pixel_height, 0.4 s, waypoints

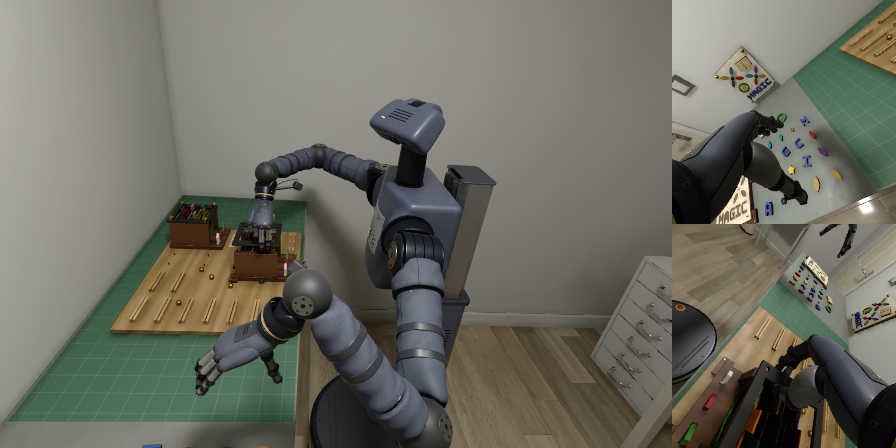R -178 621 1024, -4 100 5, 3 6 -100, 18, tips 15 28 124, 24 61 125, 6 61 125, -10 43 56, -22 41 51. L -121 538 442, 0 100 0, 100 0 4, 96, tips 15 12 123, 21 -106 124, 4 -106 125, -13 -107 122, -28 -104 102. Base. Camera 784, 3 46 89, 100 -7 0

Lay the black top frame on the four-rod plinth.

R265245152500500500486t502522493i498488496m499489495r500500500l500500500 L241376246 B500500500
